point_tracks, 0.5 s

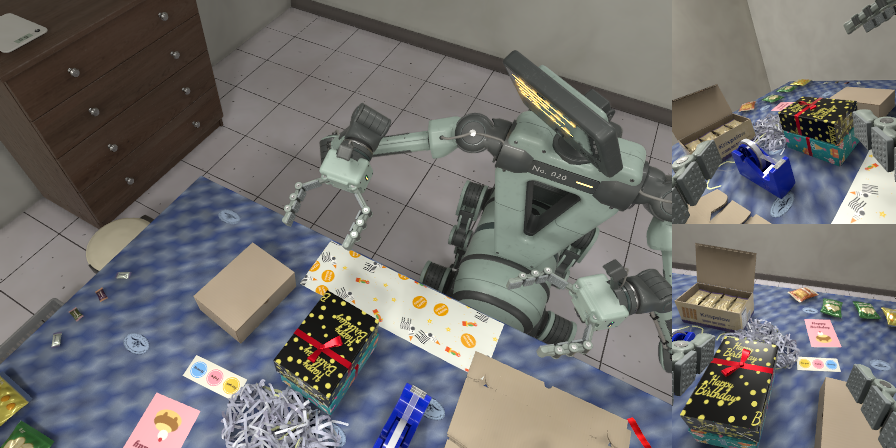R -38 22 827, -42 89 -18, -86 -33 38, 116. L 322 160 787, -98 18 -5, -17 -78 60, 116. Camera 972, 1 -61 -79
0: (342.0, 177.7, 0.848)
1: (346.7, 248.6, 0.801)
2: (283.5, 222.8, 0.853)
10: (588.1, 302.8, 0.793)
11: (506.1, 281.9, 0.828)
12: (539.2, 353.1, 0.746)

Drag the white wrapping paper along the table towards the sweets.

0: (376.7, 228.0, 0.882)
1: (389.3, 299.1, 0.868)
2: (331.4, 272.8, 0.934)
10: (588.2, 302.9, 0.793)
11: (506.2, 281.8, 0.828)
12: (539.1, 353.1, 0.746)
